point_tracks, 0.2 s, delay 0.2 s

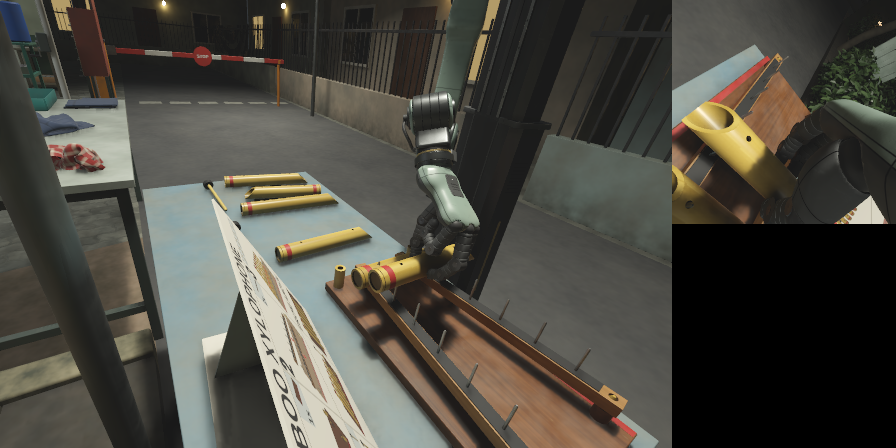R 165 68 579, -35 86 37, 51 51 -69, 35, tips 21 28 149, 31 82 150, 8 82 150, -13 52 68. Base. Camera 463, 9 -88 -48
0: (459.5, 201.6, 0.535)
1: (416.1, 251.9, 0.598)
2: (437.7, 269.7, 0.560)
3: (0.021, 0.028, 0.149)
4: (0.031, 0.082, 0.150)
5: (0.008, 0.082, 0.150)
6: (-0.013, 0.052, 0.068)
base: (0.000, 0.000, 0.000)

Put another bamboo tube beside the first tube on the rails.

0: (457.8, 206.9, 0.540)
1: (417.7, 258.7, 0.597)
2: (433.2, 271.7, 0.570)
3: (0.023, 0.049, 0.144)
4: (0.030, 0.069, 0.147)
5: (0.008, 0.074, 0.147)
